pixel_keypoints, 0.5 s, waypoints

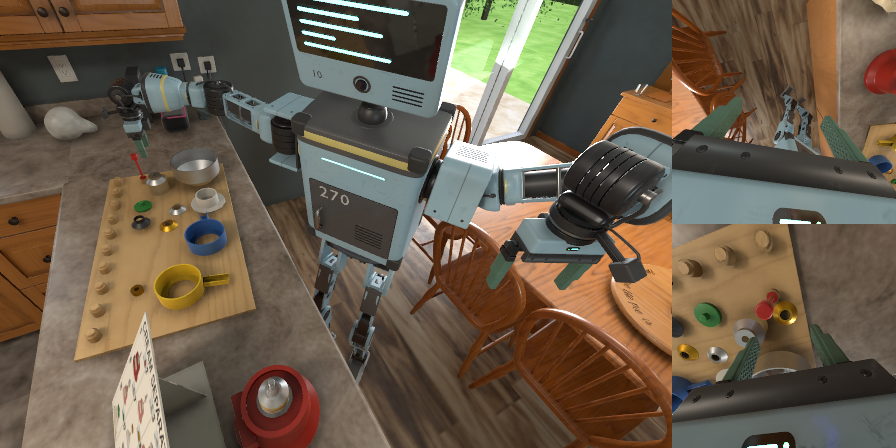R -714 -281 1171, -6 73 68, -32 -66 68, 71. L 321 95 524, -6 72 69, -100 -3 -6, 110. Base. Camera 797, 6 -72 -69

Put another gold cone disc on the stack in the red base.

R298345507302399505318382507 L730506499652581499727583499 B500500500
